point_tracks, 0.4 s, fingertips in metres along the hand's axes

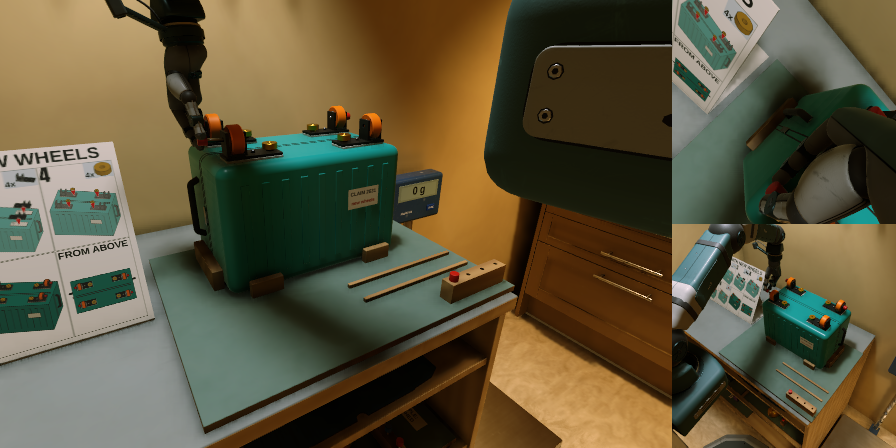R -211 -135 581, 41 88 -25, -37 41 84, 2, tips 15 36 125, 15 62 125, 7 45 62. Base. Camera 399, 1 -91 -41
0: (174.1, 74.6, 0.610)
1: (198.4, 131.0, 0.572)
2: (197.5, 139.6, 0.590)
3 thumb: (0.015, 0.036, 0.125)
4 index: (0.015, 0.062, 0.125)
5 middle: (0.007, 0.045, 0.062)
base: (0.000, 0.000, 0.000)

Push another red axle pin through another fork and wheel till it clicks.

0: (175.6, 75.0, 0.611)
1: (199.9, 131.7, 0.574)
2: (199.1, 139.5, 0.590)
3 thumb: (0.016, 0.046, 0.122)
4 index: (0.017, 0.052, 0.122)
